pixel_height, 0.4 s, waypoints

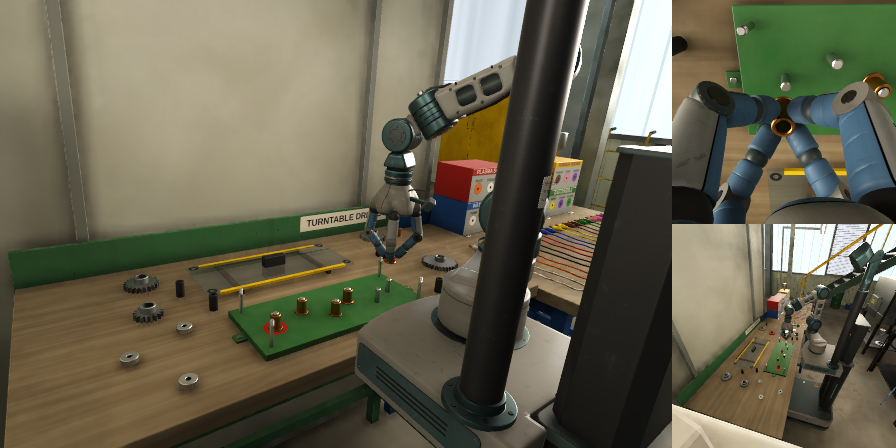R 145 329 879, 0 100 1, -98 0 18, 14, tips 0 -18 155, 17 0 155, 0 16 155, -17 0 155. Base. Camera 443, 2 30 96, 100 -6 0

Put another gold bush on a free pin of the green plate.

R380259115499500500486t500506497i488500494m500489495r512500494 B500500500
